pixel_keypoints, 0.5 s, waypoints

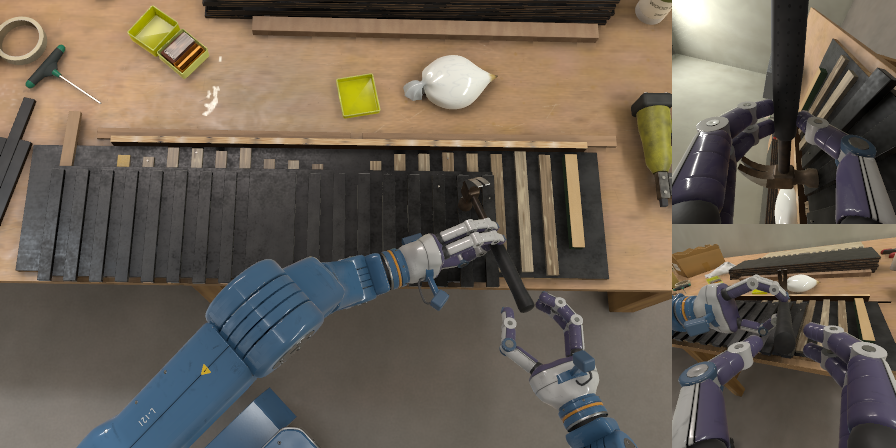R 285 129 1007, -30 -79 54, 95 -25 17, 41, tips 0 -31 145, 12 28 146, -12 28 146. L 241 24 1064, 95 -28 16, -1 46 89, 18, tips 0 19 145, 12 -16 146, -12 -15 146. Camera 1136, 0 -27 -96

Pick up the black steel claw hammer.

R723722508671619509698606506t500508500i500491500m500491500 L581554500651526494654516506t500475488i500520492m500518492
